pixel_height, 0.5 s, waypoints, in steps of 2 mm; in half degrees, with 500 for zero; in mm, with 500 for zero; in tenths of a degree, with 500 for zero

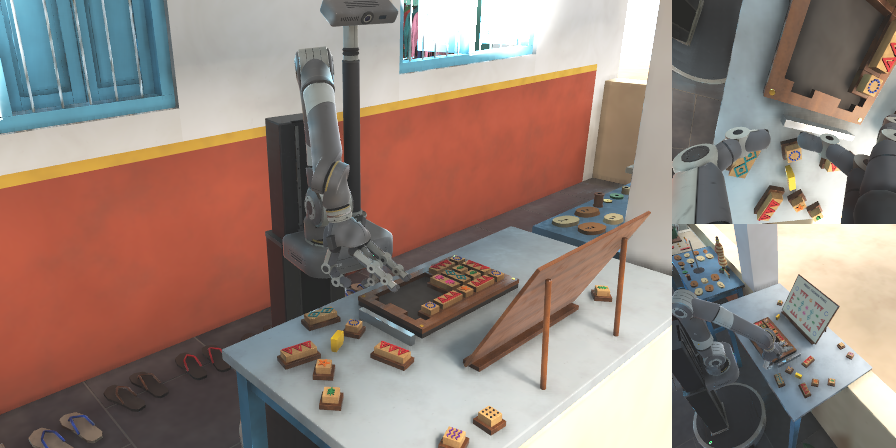R 36 693 1359, 21 97 -12, 82 -24 -52, 32, tips 0 -29 158, 30 125 157, 0 27 160, -30 124 157. Base. Camera 1652, -1 36 93, 100 2 0

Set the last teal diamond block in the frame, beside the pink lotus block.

R322296474500551502501t500500500i500500500m500500500r500500501 B500500500
